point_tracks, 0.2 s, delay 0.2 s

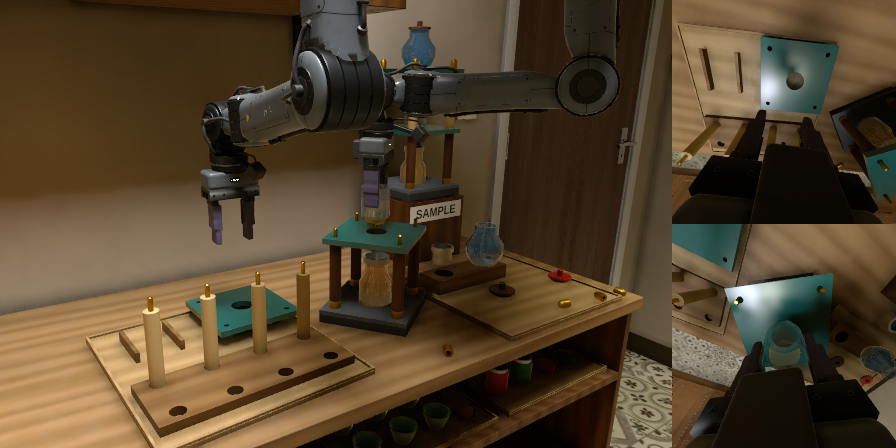R 79 -53 1088, -1 96 27, 30 -25 92, 57. L -193 19 1014, 0 96 27, 85 -14 50, 50. Base. Camera 1292, 1 -96 -27
0: (376.5, 136.6, 1.056)
1: (369.9, 200.9, 1.052)
2: (379.0, 192.9, 1.123)
10: (228.3, 169.9, 0.981)
11: (249.1, 230.5, 1.032)
12: (213.7, 236.2, 0.997)
base: (0.000, 0.000, 0.000)

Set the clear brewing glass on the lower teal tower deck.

0: (378.1, 143.1, 1.058)
1: (372.1, 206.8, 1.058)
2: (380.1, 199.2, 1.122)
10: (228.3, 169.8, 0.981)
11: (249.1, 230.5, 1.032)
12: (213.7, 236.1, 0.997)
